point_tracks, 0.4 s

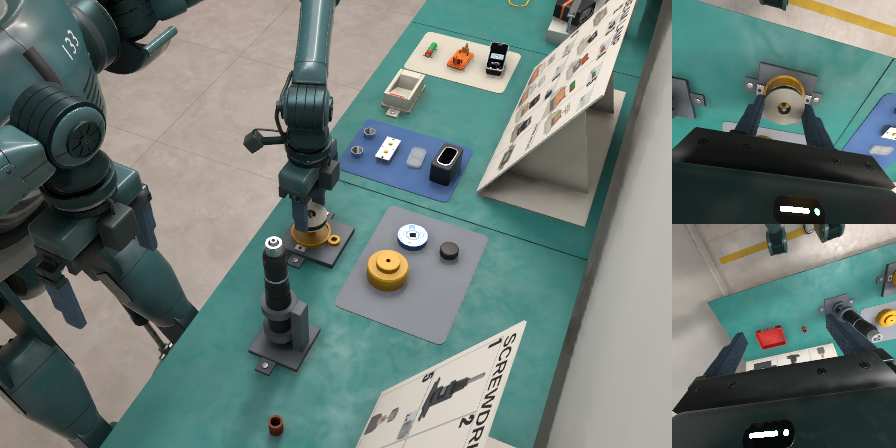R -242 56 774, -1 68 73, 46 -65 61, 110. L -42 -20 1151, -1 69 73, 42 -66 62, 51. Base. Camera 1692, 1 -68 -73
0: (83.4, 196.1, 0.686)
1: (70.0, 318.8, 0.734)
2: (148.5, 235.5, 0.813)
10: (307.5, 154.4, 1.064)
11: (318.7, 196.7, 1.173)
12: (299.0, 225.4, 1.129)
base: (0.000, 0.000, 0.000)

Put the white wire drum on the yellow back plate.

10: (307.8, 159.1, 1.071)
11: (317.6, 202.6, 1.177)
12: (300.8, 227.4, 1.139)
